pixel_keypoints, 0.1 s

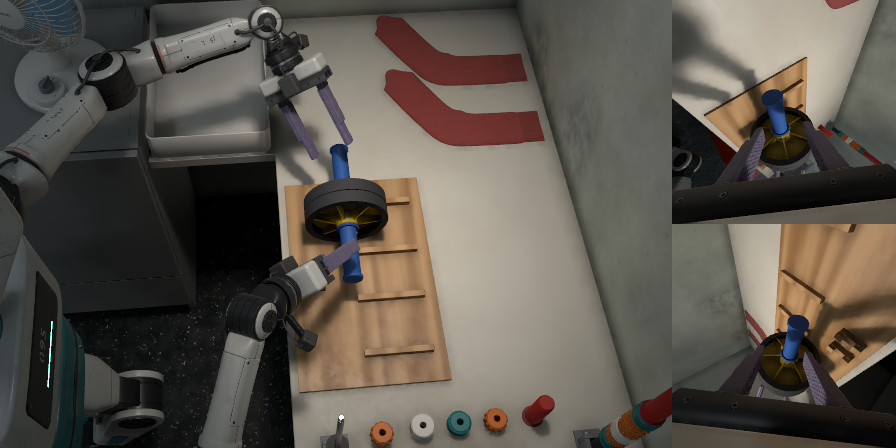R 2 55 1302, 50 -33 80, -70 39 59, 66. L -12 -153 1411, 46 84 30, 85 -32 -42, 66. Base. Camera 1303, 3 -48 -87

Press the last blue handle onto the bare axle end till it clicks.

R459581477514528478479555479 L460279485509350485470375486 B500500500
